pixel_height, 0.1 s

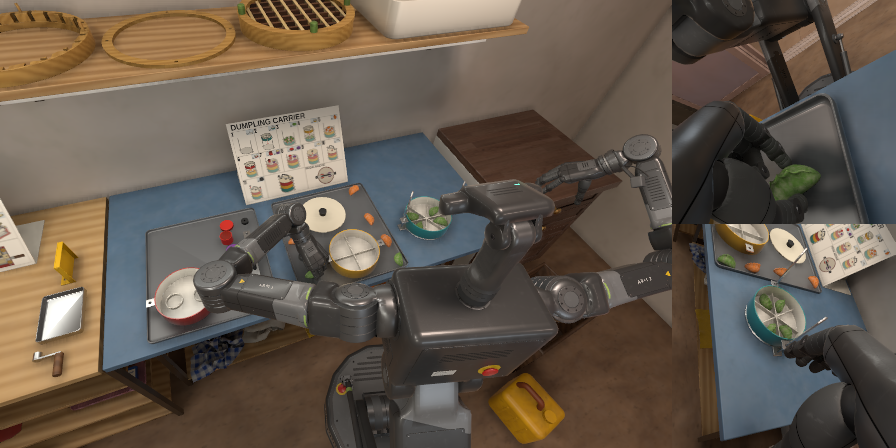R 706 713 702, 0 100 0, -97 0 25, 96, tips 15 -12 123, 21 106 124, 4 106 125, -13 107 122, -28 104 102. L -27 965 567, 9 99 7, -60 0 80, 14, tips 15 -26 124, 15 -67 126, 7 -43 74, -10 -40 66, -22 -39 59. Base. Camera 985, 4 78 63, 100 -5 0

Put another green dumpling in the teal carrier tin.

R556196272t500500500r500500500l500500500 L312272020500500500486t500496500i500503500m500500497r500499499l501500498 B500500500
